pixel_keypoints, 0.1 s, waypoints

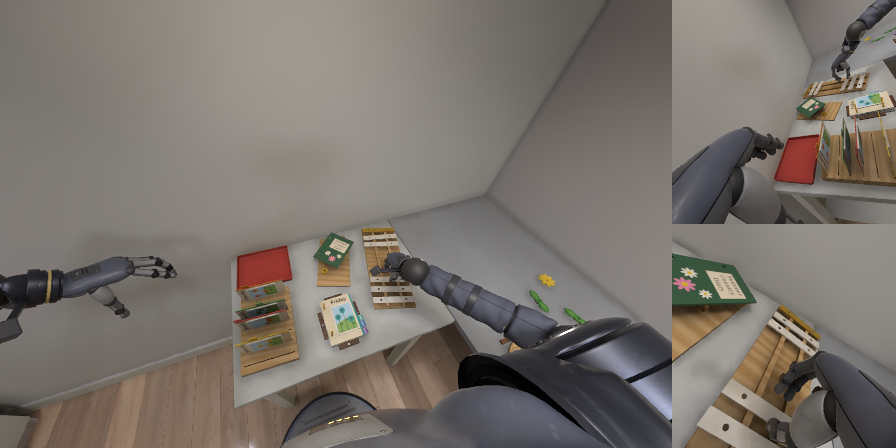R 195 181 806, 0 68 74, -1 -74 68, 28, tips 15 25 124, 24 68 125, 6 68 126, -10 40 66, -21 39 60. L -435 158 519, 23 60 77, -64 69 -35, 96, tips 15 12 123, 21 -106 124, 4 -106 125, -13 -107 122, -28 -104 102. Base. Camera 770, 0 -68 -74

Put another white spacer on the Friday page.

R558550517553588511551567519t500500500r500500500l500500500 L258566499289631499335572501 B500500501
